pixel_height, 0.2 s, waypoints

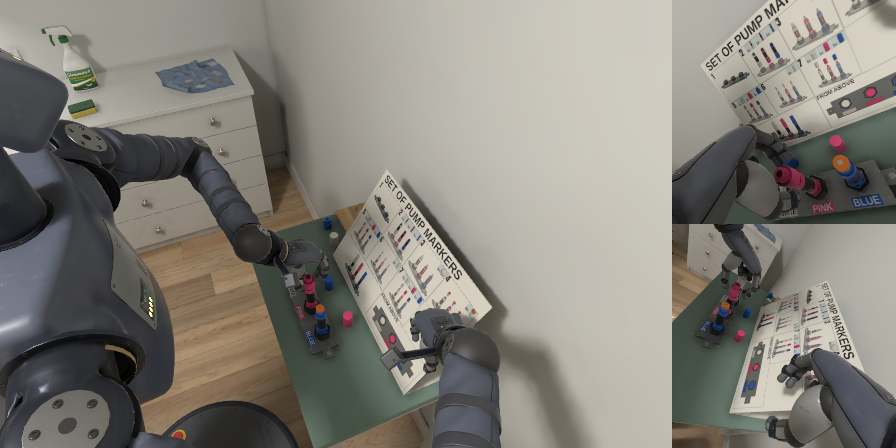R 142 727 356, 0 100 0, -8 0 100, 45, tips 15 16 124, 23 77 125, 6 77 125, -10 40 66, -22 40 60. L -81 801 567, 0 100 -1, -79 0 -61, 35, tips 15 -21 124, 24 -72 125, 6 -71 125, -10 -40 66, -21 -39 60. Camera 929, -2 73 68, 100 3 0

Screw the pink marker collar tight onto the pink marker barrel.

R423350202t500500500i500500500m500500500r500500500l500500499 L309280128501500500501t500500500i500500500r500500500l501501500
